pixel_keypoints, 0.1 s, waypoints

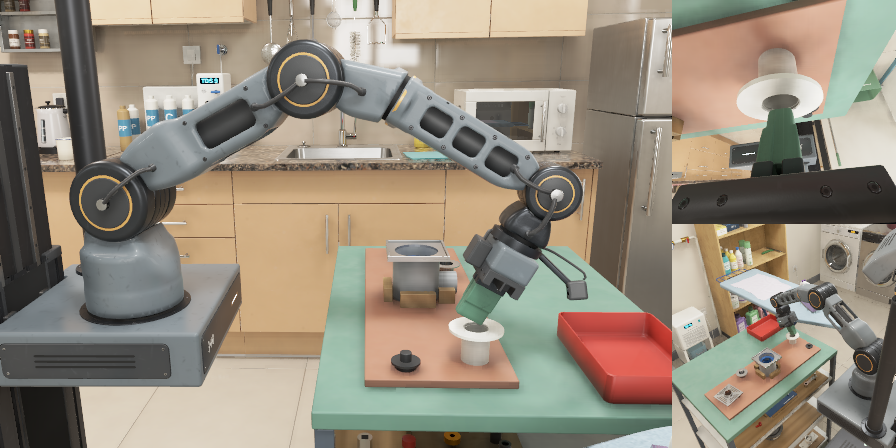R 186 117 804, -46 85 24, -5 24 -97, 0. Base. Camera 399, -1 -97 -25

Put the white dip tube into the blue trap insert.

R680527503632630511637645496 B500500500
